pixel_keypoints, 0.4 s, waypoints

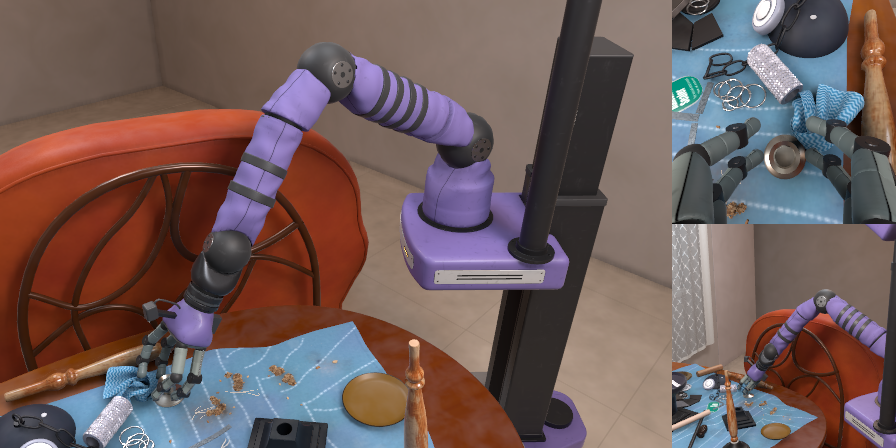R -292 262 977, -47 88 11, -61 -41 68, 44, tips 18 -30 146, 18 30 147, -18 30 147, -18 -30 147. Camera 769, 1 -86 -51

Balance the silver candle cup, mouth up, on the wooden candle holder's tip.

R356642501332751502318719499t500502500i500497500m500497500r500503500
